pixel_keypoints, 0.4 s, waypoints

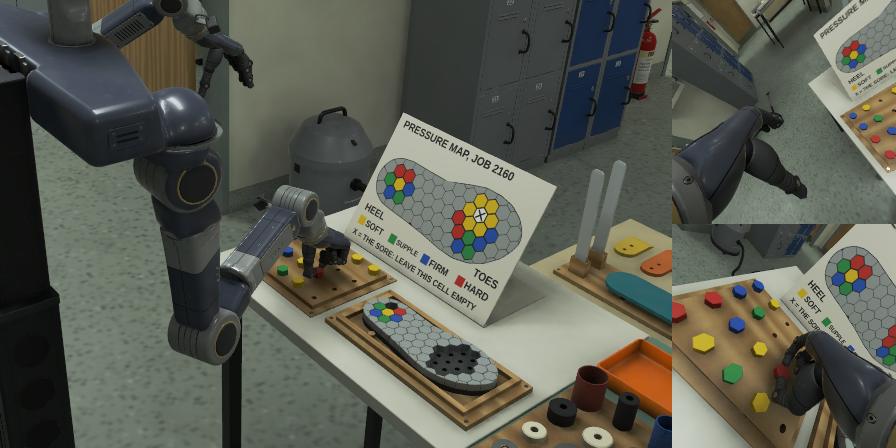R -34 100 1793, -6 87 49, 57 -37 74, 8, tips 18 30 107, 20 62 108, 7 44 67, -10 41 59, -21 40 54. L -231 -287 1850, -6 87 49, -76 28 -58, 96, tips 15 12 123, 21 -106 124, 4 -106 125, -13 -107 122, -28 -104 102. Base. Camera 1846, 6 -87 -49

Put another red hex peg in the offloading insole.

R492481490486562492491556489t501512495i500488493m500500496r499501498l500501498 L389211500366303500412287500 B500500500
